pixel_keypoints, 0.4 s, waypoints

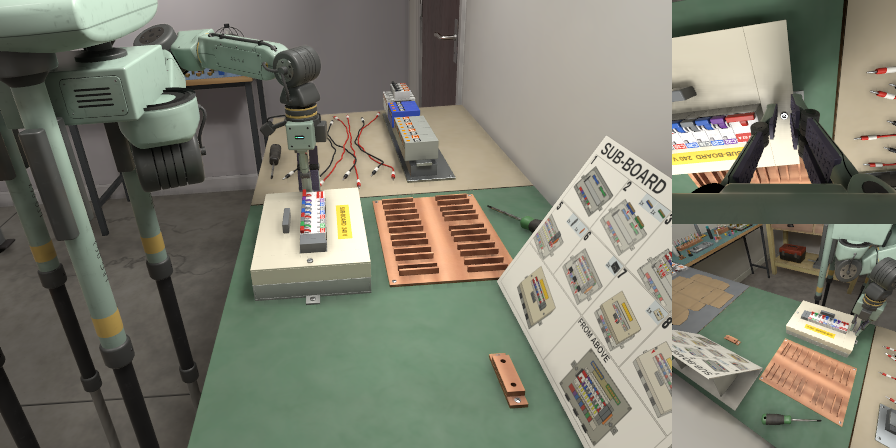R -58 -80 1119, 6 88 47, 10 -47 88, 16. Base. Camera 527, -6 -88 -47

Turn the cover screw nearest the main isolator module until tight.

R467361496478446500468440493 B500500500
